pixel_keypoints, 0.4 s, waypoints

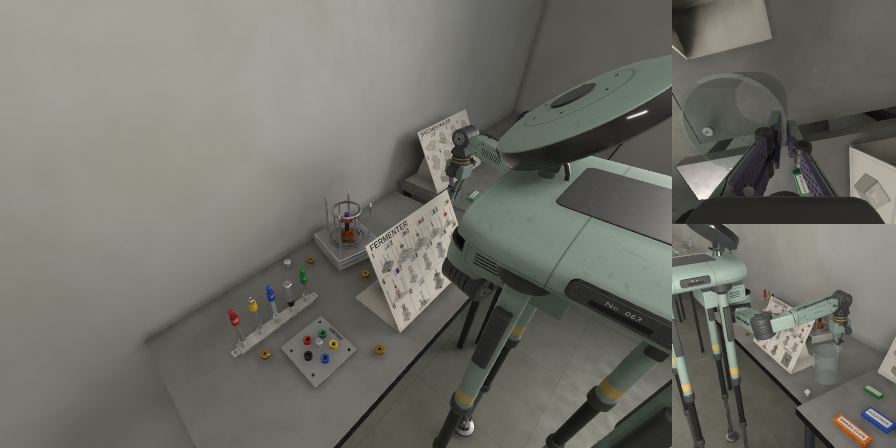R 469 -117 1258, 4 79 62, -51 -52 69, 6. Base. Camera 862, -4 -79 -61

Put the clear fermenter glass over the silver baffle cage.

R592372462589418466588415461 B500500500
